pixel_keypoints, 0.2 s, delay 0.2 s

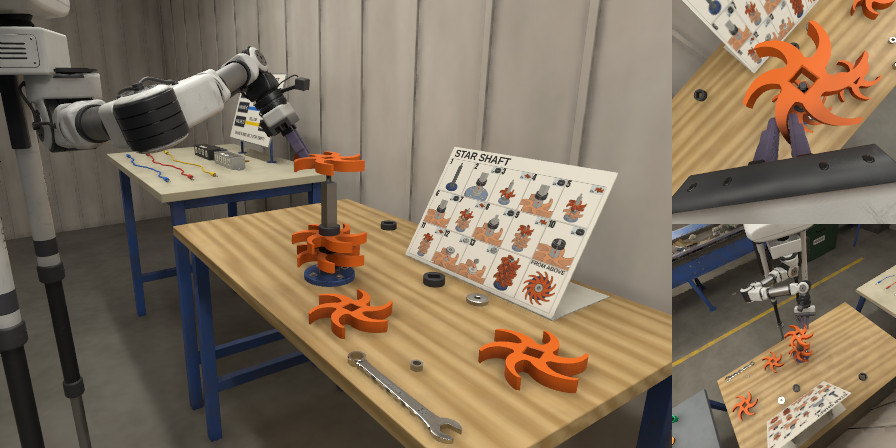R -67 -149 1118, 53 82 21, -8 29 -95, 15. Base. Camera 446, 0 -96 -29

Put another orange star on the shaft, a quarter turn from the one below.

R439347507470414500469417512 B500500500
